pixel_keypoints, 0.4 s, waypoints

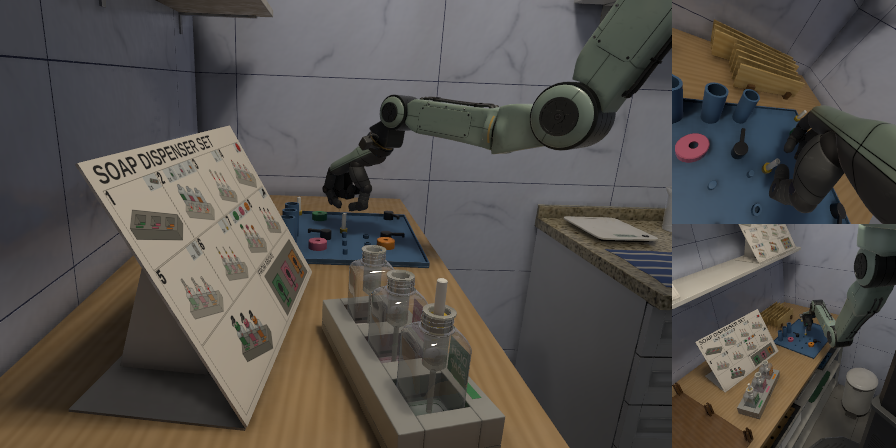R 24 -32 1116, -4 96 28, -73 -22 65, 12, tips 22 35 128, 23 78 130, 8 53 89, -13 49 80. Base. Camera 341, 4 -96 -28

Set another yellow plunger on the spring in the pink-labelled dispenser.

R509417505511494507503491502t500505500i501494500m500500500r500500499 B500500500
